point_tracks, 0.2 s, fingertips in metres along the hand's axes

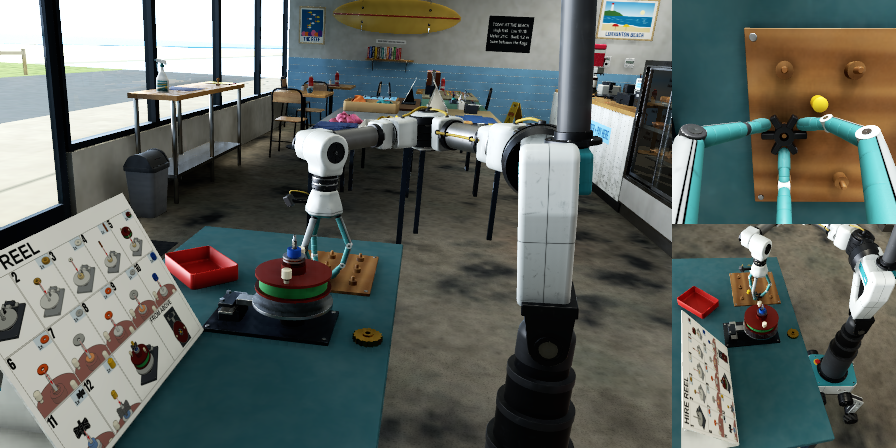R -34 115 1361, -4 96 29, 62 -20 76, 36, tips 0 -25 199, 21 12 199, -21 12 199. Base. Camera 540, 5 -95 -29
0: (322.4, 222.9, 1.326)
1: (312.8, 274.9, 1.339)
2: (328.0, 268.6, 1.382)
3 thumb: (0.000, -0.025, 0.199)
4 index: (0.021, 0.012, 0.199)
5 middle: (-0.021, 0.012, 0.199)
base: (0.000, 0.000, 0.000)

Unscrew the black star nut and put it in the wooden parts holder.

0: (322.4, 222.9, 1.326)
1: (311.2, 275.5, 1.335)
2: (329.4, 268.0, 1.386)
3 thumb: (0.000, -0.029, 0.199)
4 index: (0.026, 0.015, 0.199)
5 middle: (-0.026, 0.014, 0.199)
